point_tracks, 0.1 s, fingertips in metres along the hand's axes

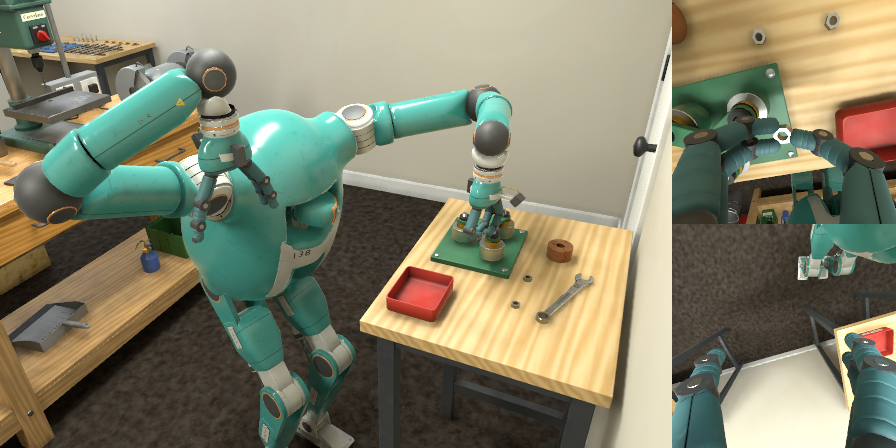R -168 -15 903, 5 86 50, 68 -40 62, 126, tips 0 -75 146, 12 74 147, -12 74 147. L 324 29 1209, 5 86 51, -69 40 -61, 9, tips 0 14 129, 12 -13 131, -12 -11 130. Base. Camera 1591, -5 -86 -50
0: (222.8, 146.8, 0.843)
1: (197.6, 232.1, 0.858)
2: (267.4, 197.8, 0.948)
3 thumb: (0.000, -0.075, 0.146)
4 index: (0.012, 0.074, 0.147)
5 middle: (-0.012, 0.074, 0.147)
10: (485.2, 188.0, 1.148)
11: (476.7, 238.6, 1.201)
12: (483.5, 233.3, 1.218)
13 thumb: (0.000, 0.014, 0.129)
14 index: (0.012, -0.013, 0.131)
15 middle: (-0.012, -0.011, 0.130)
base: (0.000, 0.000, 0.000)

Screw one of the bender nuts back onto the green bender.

0: (222.8, 146.7, 0.843)
1: (197.5, 231.9, 0.858)
2: (267.3, 197.7, 0.948)
10: (483.1, 184.3, 1.161)
11: (477.7, 234.1, 1.214)
12: (478.5, 229.5, 1.230)
13 thumb: (0.000, 0.009, 0.127)
14 index: (0.012, -0.006, 0.128)
15 middle: (-0.012, -0.006, 0.128)
